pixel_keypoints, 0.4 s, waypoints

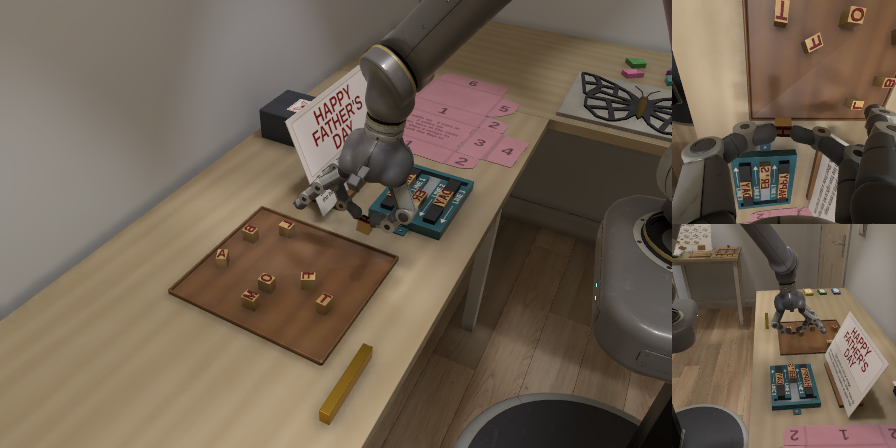R 49 -8 977, -12 74 67, -87 -40 29, 16, tips 0 -22 158, 30 110 169, 0 18 160, -30 111 167. Camera 697, 0 -78 -63

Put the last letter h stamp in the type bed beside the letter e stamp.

R589373562576458562565450557t500502499i500500500m500497499r500500500
